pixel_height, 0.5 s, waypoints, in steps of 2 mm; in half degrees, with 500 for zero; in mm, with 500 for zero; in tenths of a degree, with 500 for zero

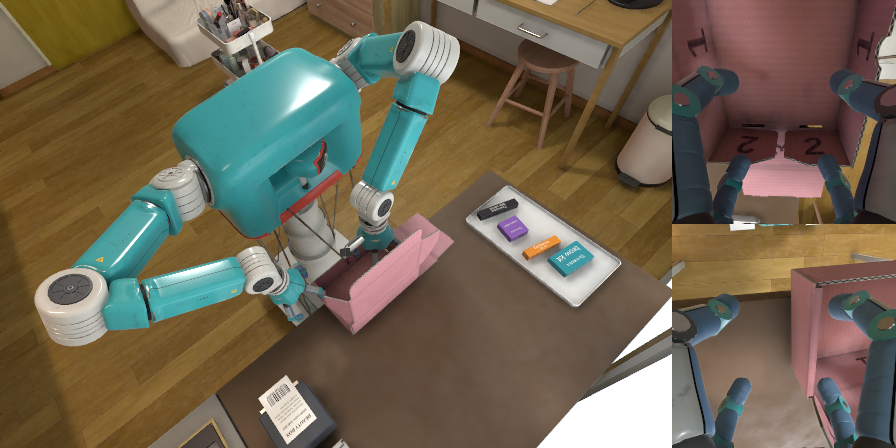R -204 860 383, 20 97 16, 98 -18 -13, 83, tips 0 -48 123, 48 0 123, 0 48 123, -48 0 123. L -24 878 488, -1 100 -5, -100 -1 8, 84, tips 0 49 123, 48 0 123, 0 -49 123, -49 0 123. Base. Camera 1739, -12 82 55, 99 14 0

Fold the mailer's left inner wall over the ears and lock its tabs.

R329274436485496519501t500500500i500500500m500500500r500500500 L401220434476498530501t500500500i501500500m500499500r499500500 B500500500
